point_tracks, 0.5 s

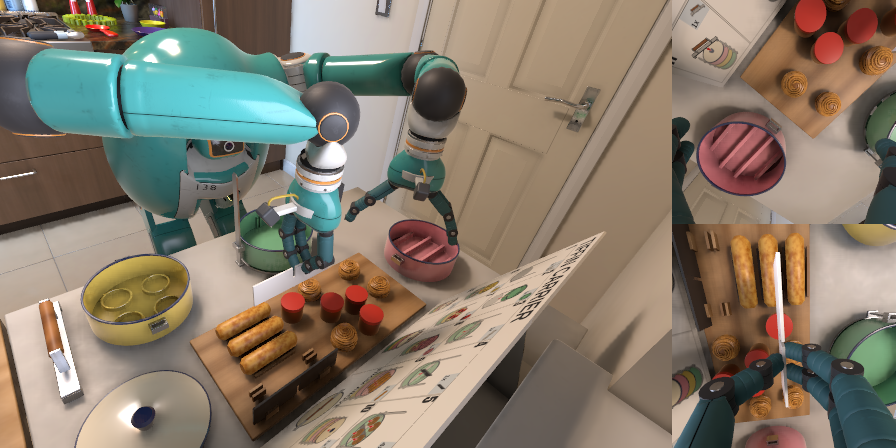R -48 59 541, -17 78 61, -65 -55 52, 0, tips 0 -7 144, 12 6 146, -12 6 146. L 115 9 628, -13 81 57, -98 -19 6, 126, tips 0 92 134, 12 -90 136, -12 -90 136. Camera 1283, 12 -81 -57
0: (314.0, 197.1, 0.469)
1: (307.6, 265.2, 0.536)
2: (299.7, 257.3, 0.547)
3: (0.000, -0.007, 0.144)
4: (0.012, 0.006, 0.146)
5: (-0.012, 0.006, 0.146)
10: (416.8, 167.2, 0.560)
11: (359.2, 220.3, 0.633)
12: (440.4, 236.0, 0.624)
13: (0.000, 0.092, 0.134)
14: (0.012, -0.090, 0.136)
15: (-0.012, -0.090, 0.136)

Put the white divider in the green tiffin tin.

0: (305.1, 153.7, 0.565)
1: (301.1, 215.5, 0.634)
2: (294.6, 209.5, 0.645)
3: (0.000, 0.022, 0.124)
4: (0.012, -0.019, 0.131)
5: (-0.012, -0.018, 0.131)
10: (424.3, 168.5, 0.557)
11: (366.3, 222.4, 0.630)
12: (448.1, 236.9, 0.621)
